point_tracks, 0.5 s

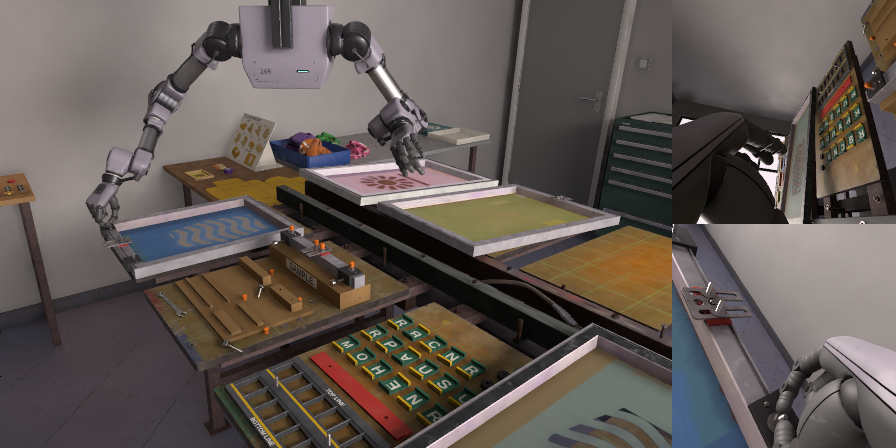R -745 5 1716, 1 93 37, -42 34 -84, 0, tips 15 36 108, 22 56 110, 5 45 63, -12 42 57, -28 39 52. L 214 -145 1425, 49 86 -17, 45 -8 89, 96, tips 15 12 123, 26 -105 124, 5 -106 125, -16 -106 122, -40 -102 103. Base. Camera 668, 0 -93 -36
0: (100.8, 189.8, 1.672)
1: (109.6, 223.6, 1.725)
2: (104.9, 225.7, 1.708)
3: (0.015, 0.036, 0.108)
4: (0.022, 0.056, 0.110)
5: (0.005, 0.045, 0.063)
6: (-0.012, 0.042, 0.057)
7: (-0.028, 0.039, 0.052)
10: (391.5, 133.3, 1.446)
11: (420.2, 170.1, 1.477)
12: (406.8, 169.5, 1.374)
13: (0.015, 0.012, 0.123)
14: (0.026, -0.105, 0.124)
15: (0.005, -0.106, 0.125)
16: (-0.016, -0.106, 0.122)
17: (-0.040, -0.102, 0.103)
base: (0.000, 0.000, 0.000)

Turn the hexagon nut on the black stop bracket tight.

0: (102.0, 189.7, 1.676)
1: (111.3, 224.6, 1.720)
2: (105.0, 224.8, 1.718)
3: (0.017, 0.043, 0.105)
4: (0.021, 0.047, 0.105)
6: (-0.012, 0.043, 0.056)
7: (-0.027, 0.040, 0.051)
10: (391.5, 133.3, 1.446)
11: (420.3, 170.1, 1.477)
12: (406.8, 169.5, 1.374)
